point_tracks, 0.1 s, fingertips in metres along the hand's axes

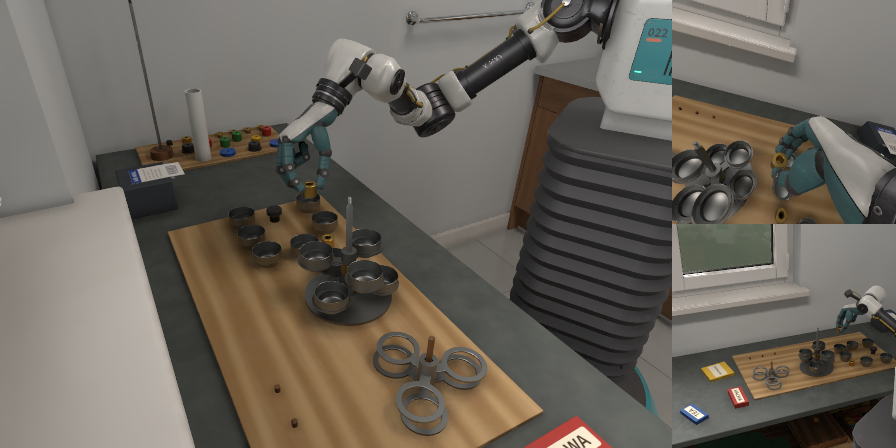R -47 -70 808, 12 98 16, -95 16 -27, 18, tips 15 29 124, 24 63 125, 6 61 125, -10 41 57, -22 42 51. Base. Camera 1320, 0 -85 -52
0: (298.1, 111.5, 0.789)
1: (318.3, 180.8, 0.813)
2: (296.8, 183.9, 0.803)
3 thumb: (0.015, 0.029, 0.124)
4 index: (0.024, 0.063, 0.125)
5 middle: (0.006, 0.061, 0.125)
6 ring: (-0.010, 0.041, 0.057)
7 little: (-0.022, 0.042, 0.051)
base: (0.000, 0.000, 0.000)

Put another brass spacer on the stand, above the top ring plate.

0: (304.0, 98.1, 0.738)
1: (324.6, 172.0, 0.765)
2: (311.9, 174.8, 0.755)
3 thumb: (0.017, 0.043, 0.120)
4 index: (0.023, 0.056, 0.123)
5 middle: (0.006, 0.056, 0.123)
6 ring: (-0.010, 0.043, 0.056)
